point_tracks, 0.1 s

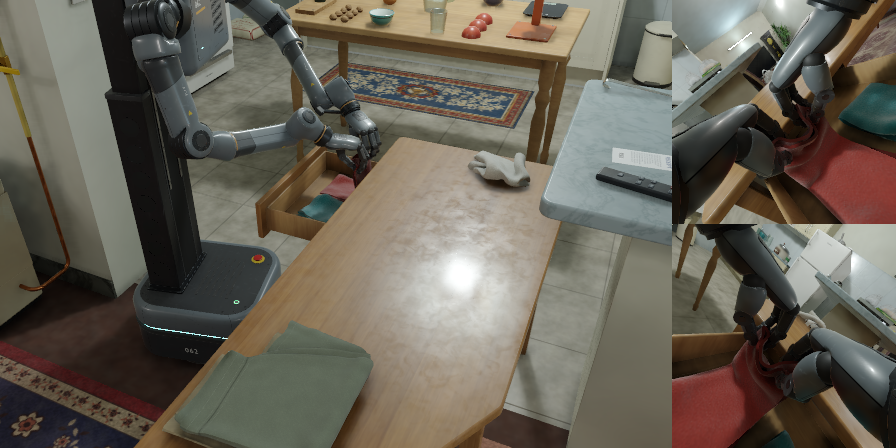R 59 -173 1905, 28 78 55, 96 -28 -10, 0, tips 18 43 121, 25 60 125, 6 59 125, -13 53 121. L 90 -214 1961, 18 92 36, -56 -21 81, 0, tips 17 -43 121, 25 -59 125, 6 -59 124, -13 -53 121. Base. Camera 1657, -1 -82 -57
0: (343.4, 131.1, 1.839)
1: (351.2, 166.4, 1.906)
2: (357.6, 164.5, 1.904)
3: (0.018, 0.043, 0.121)
4: (0.025, 0.060, 0.125)
5: (0.006, 0.059, 0.125)
6: (-0.013, 0.053, 0.121)
10: (357.5, 116.4, 1.918)
11: (362.1, 153.8, 1.969)
12: (365.9, 154.5, 1.953)
13: (0.017, -0.043, 0.121)
14: (0.025, -0.059, 0.125)
15: (0.006, -0.059, 0.124)
16: (-0.013, -0.053, 0.121)
base: (0.000, 0.000, 0.000)

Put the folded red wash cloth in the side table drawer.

0: (343.8, 134.1, 1.844)
1: (352.0, 169.2, 1.911)
2: (358.3, 167.3, 1.909)
3: (0.021, 0.068, 0.108)
4: (0.023, 0.039, 0.116)
5: (0.006, 0.048, 0.120)
10: (357.7, 119.1, 1.922)
11: (362.5, 156.3, 1.972)
12: (366.3, 157.1, 1.956)
13: (0.021, -0.068, 0.108)
14: (0.023, -0.040, 0.117)
15: (0.006, -0.049, 0.120)
base: (0.000, 0.000, -0.001)
